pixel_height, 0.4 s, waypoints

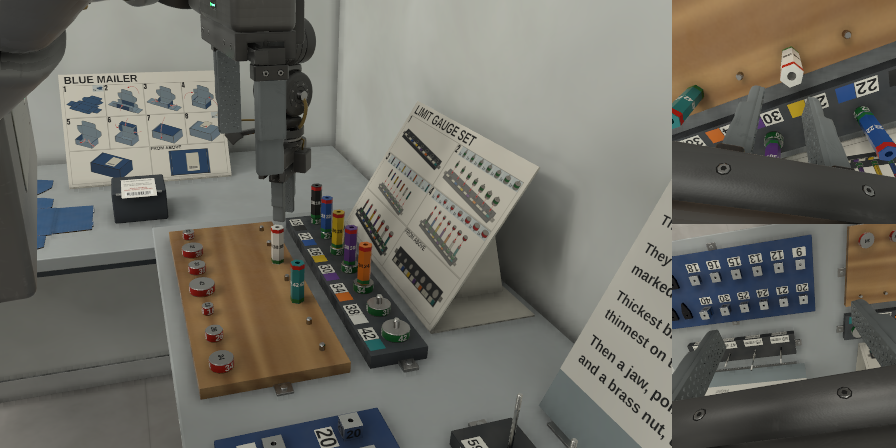R -70 154 512, 0 100 0, -40 0 92, 110. L -78 432 1008, 0 100 0, 28 0 96, 35. Base. Camera 540, 1 41 91, 100 -3 0

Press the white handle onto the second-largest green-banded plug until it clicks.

R247136386 L276216091500492501501 B501500500
